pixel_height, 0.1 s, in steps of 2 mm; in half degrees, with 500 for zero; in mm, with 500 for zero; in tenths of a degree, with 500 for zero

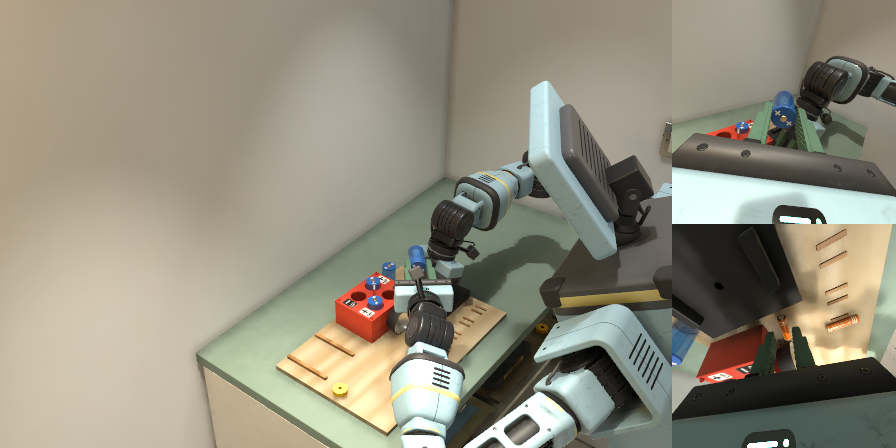R 169 1090 1344, -28 94 -20, 60 1 -80, 23. L 142 926 1259, 0 0 100, 100 1 0, 32. Base. Camera 2031, -2 54 84, 100 3 0

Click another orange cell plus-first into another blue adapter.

R423309459500500500500 L421261553500500500470 B500500500
